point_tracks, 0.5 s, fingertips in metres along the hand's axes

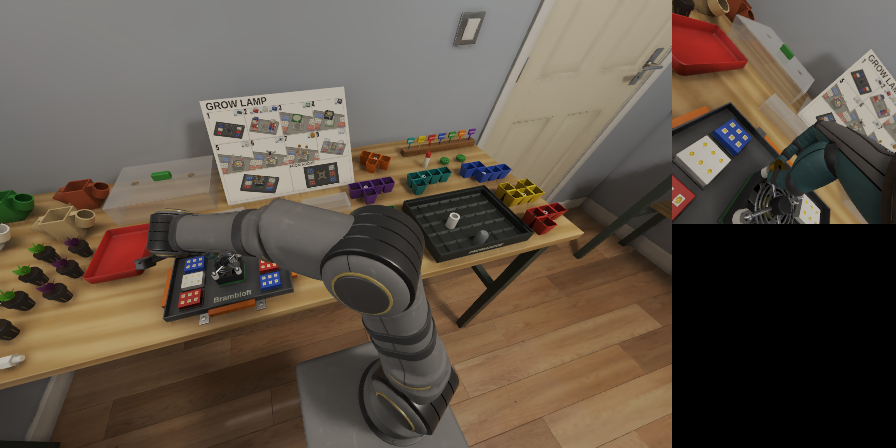R -287 68 583, 0 67 74, -27 -71 65, 3, tips 12 28 105, 13 51 105, 6 38 53. Base. Camera 548, 0 -67 -74
0: (190.9, 216.5, 0.494)
1: (212.6, 255.8, 0.576)
2: (213.0, 248.0, 0.591)
3 thumb: (0.012, 0.028, 0.105)
4 index: (0.013, 0.051, 0.105)
5 middle: (0.006, 0.038, 0.053)
base: (0.000, 0.000, 0.000)

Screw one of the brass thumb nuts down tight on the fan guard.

0: (190.5, 216.9, 0.494)
1: (211.6, 255.7, 0.577)
2: (213.5, 248.7, 0.590)
3 thumb: (0.023, 0.066, 0.082)
4 index: (0.021, 0.018, 0.085)
